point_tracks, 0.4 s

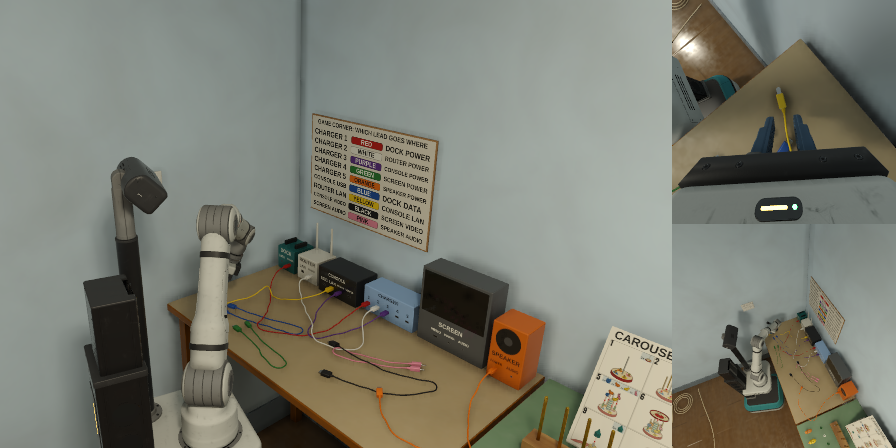R -404 218 1910, -44 85 28, -15 -38 91, 27. Base. Camera 970, 3 -93 -36
0: (228.7, 257.9, 1.877)
1: (214.5, 291.1, 1.889)
2: (215.1, 284.4, 1.932)
base: (0.000, 0.000, 0.000)

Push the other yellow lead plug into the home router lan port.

0: (223.2, 266.6, 1.892)
1: (209.9, 300.4, 1.898)
2: (208.6, 293.7, 1.939)
